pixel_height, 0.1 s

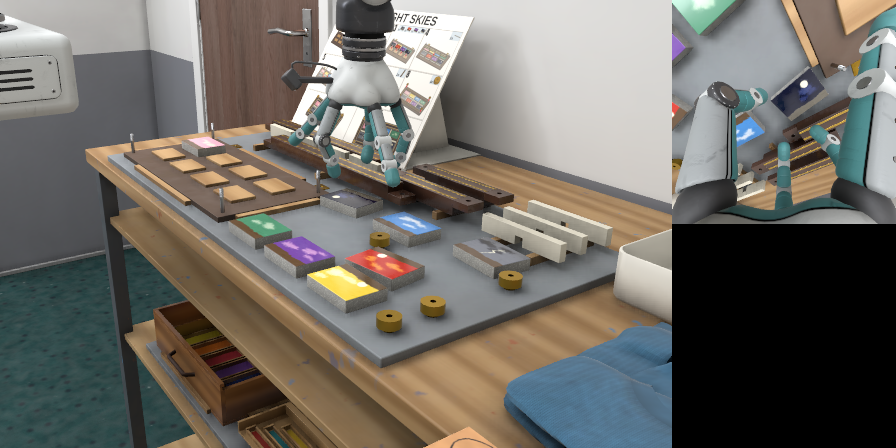R 33 278 979, -3 100 3, 79 0 61, 71, tips 0 -44 147, 111 -36 131, 26 35 147, -26 35 147, -113 -37 129. Base. Camera 369, 0 36 93, 100 0 0

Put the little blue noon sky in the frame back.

R387179078501504501501t500500500i502499498m500500500r500500500l500500500 B500500500
